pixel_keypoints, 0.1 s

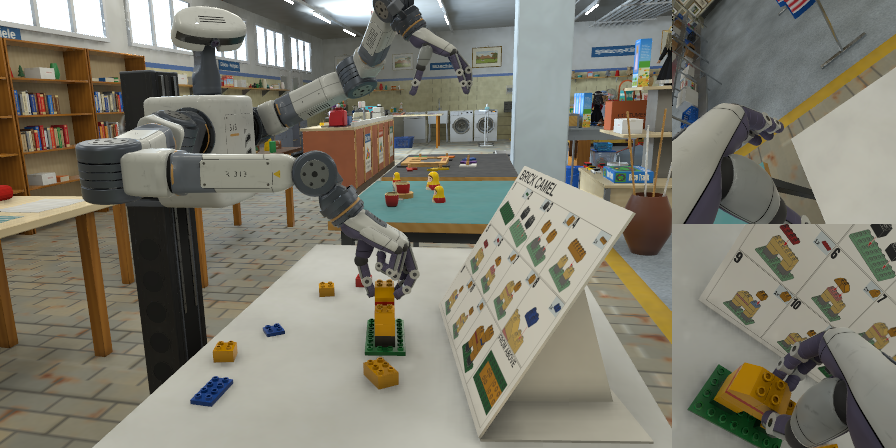R 81 106 884, 4 98 22, 100 -2 -9, 27, tips 16 25 124, 24 67 126, 6 67 125, -10 43 55, -22 42 51. L 233 -304 1221, 4 98 22, -97 -2 25, 96, tips 15 12 123, 21 -106 124, 4 -106 125, -13 -107 122, -28 -104 102. Base. Camera 383, -4 -98 -22

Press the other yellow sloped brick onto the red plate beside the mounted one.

R547488500532595500564595500t500496500i500504500m500504500r500500500l500500500 L602215500 B500500500
